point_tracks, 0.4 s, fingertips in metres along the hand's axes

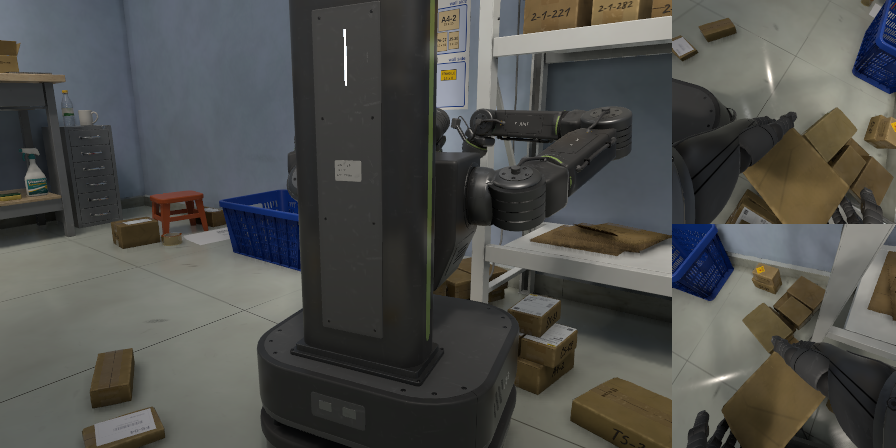R 285 -100 1337, -77 64 4, 46 50 73, 22, tips 58 73 73, 26 105 95, 5 112 100, -17 105 95, -38 89 83. L 247 -93 1318, 55 45 70, 73 -68 -13, 23, tips 58 -73 73, 26 -105 94, 5 -112 100, -17 -106 96, -38 -89 83. Base. Camera 673, -3 -97 -22
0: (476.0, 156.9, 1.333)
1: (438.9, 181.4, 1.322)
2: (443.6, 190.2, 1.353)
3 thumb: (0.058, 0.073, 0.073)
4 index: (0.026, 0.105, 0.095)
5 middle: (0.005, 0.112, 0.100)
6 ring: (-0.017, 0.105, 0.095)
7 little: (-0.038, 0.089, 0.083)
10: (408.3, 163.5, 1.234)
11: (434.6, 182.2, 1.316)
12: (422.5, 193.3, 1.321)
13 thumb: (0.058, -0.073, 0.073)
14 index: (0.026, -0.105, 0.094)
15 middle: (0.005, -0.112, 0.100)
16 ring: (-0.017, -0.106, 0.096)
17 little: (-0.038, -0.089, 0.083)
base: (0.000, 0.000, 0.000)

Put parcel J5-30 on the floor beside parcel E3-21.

0: (474.5, 157.7, 1.332)
1: (437.9, 183.2, 1.325)
2: (440.9, 189.1, 1.345)
4 index: (0.025, 0.096, 0.099)
5 middle: (0.005, 0.109, 0.102)
6 ring: (-0.016, 0.101, 0.098)
7 little: (-0.037, 0.083, 0.086)
10: (409.3, 163.9, 1.236)
11: (433.8, 183.5, 1.319)
12: (426.1, 190.8, 1.323)
14 index: (0.025, -0.098, 0.098)
15 middle: (0.005, -0.110, 0.102)
16 ring: (-0.016, -0.101, 0.099)
17 little: (-0.036, -0.082, 0.086)
base: (0.039, 0.081, -0.035)
